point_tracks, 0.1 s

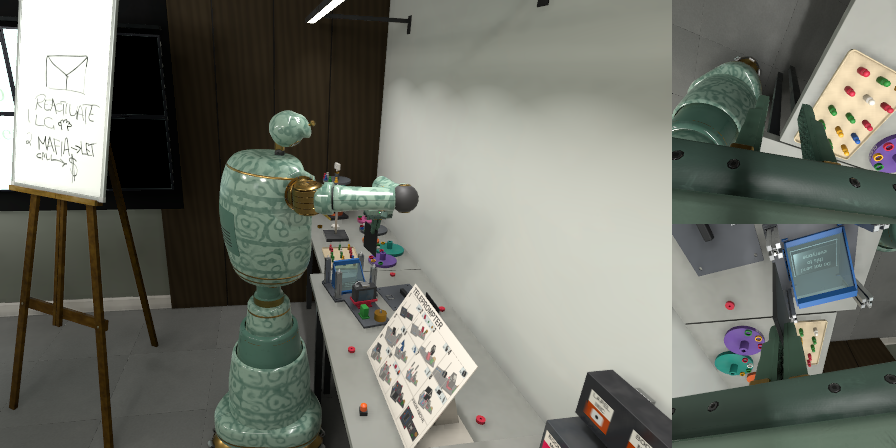R 160 28 1768, -13 82 56, -94 7 -33, 2. L -158 -17 2119, -5 94 34, 94 -7 33, 32. Base. Camera 919, 4 -94 -35
0: (378.7, 205.4, 1.701)
1: (375.7, 229.4, 1.771)
2: (370.8, 229.8, 1.764)
10: (304.2, 196.8, 2.078)
11: (308.5, 219.3, 2.128)
12: (298.6, 220.0, 2.110)
base: (0.000, 0.000, 0.000)

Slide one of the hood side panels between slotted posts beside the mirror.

0: (377.0, 207.0, 1.709)
1: (373.7, 230.7, 1.779)
2: (369.4, 231.1, 1.773)
10: (304.2, 196.8, 2.077)
11: (308.6, 219.3, 2.127)
12: (298.6, 220.0, 2.110)
